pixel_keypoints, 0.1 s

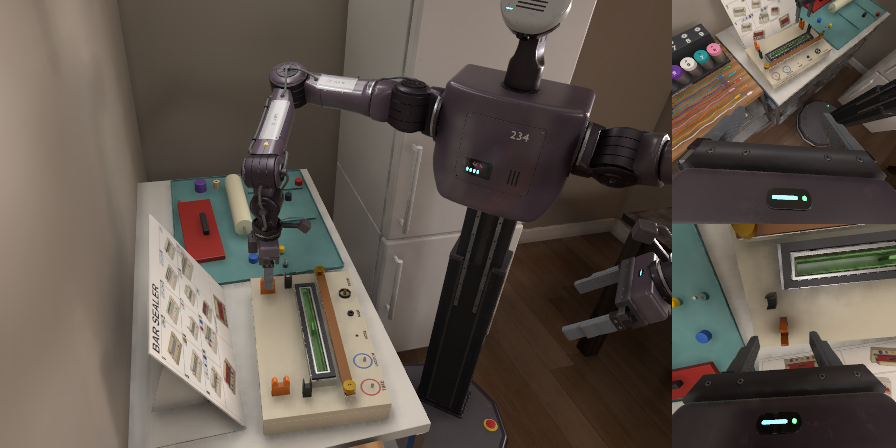R -167 122 1273, -7 82 57, 18 57 -80, 72. L 376 129 807, -63 39 67, 49 -47 73, 110. Base. Camera 1830, 6 -82 -57

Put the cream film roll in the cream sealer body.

R430499498430541499430576498 L821587500 B500500500
